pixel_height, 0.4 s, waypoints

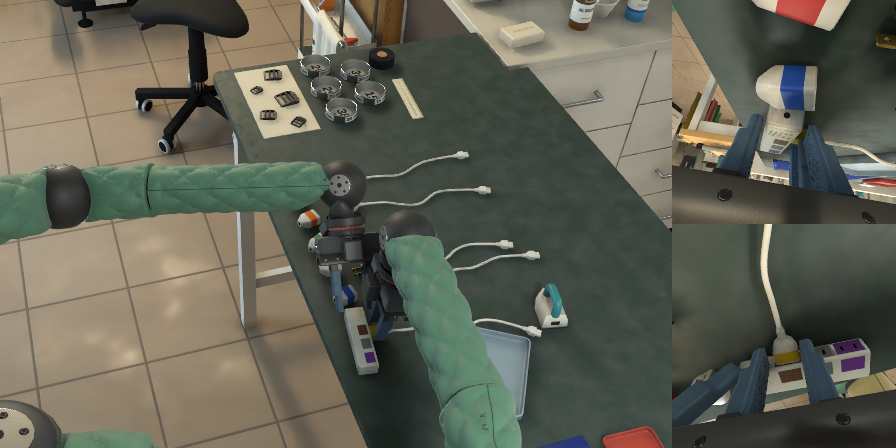R 128 1178 994, -14 99 -2, 18 1 -98, 30. L 86 1178 1040, 13 74 -66, 98 0 20, 40. Camera 1210, 3 69 72, 100 -5 0

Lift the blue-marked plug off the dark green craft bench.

R387301092500516507500 L351276067505485510500
